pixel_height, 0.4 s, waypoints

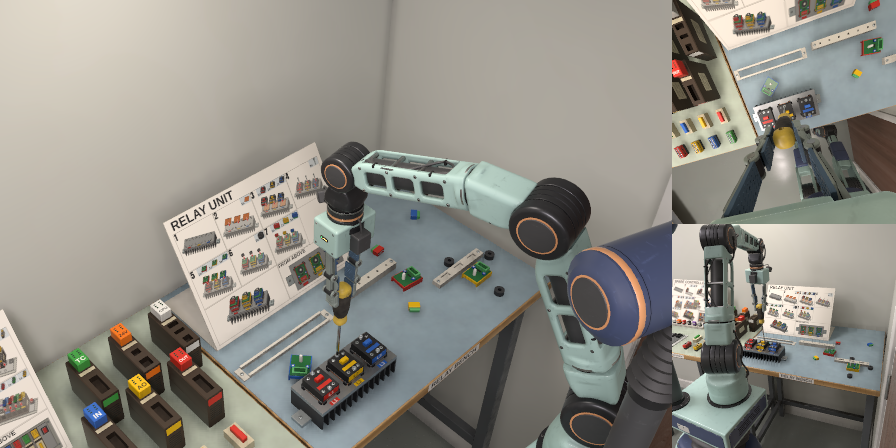R 51 1113 1101, 1 100 -2, 73 1 68, 31. Base. Camera 1382, 2 65 76, 100 -4 0

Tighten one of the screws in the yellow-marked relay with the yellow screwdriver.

R338290266500599500491
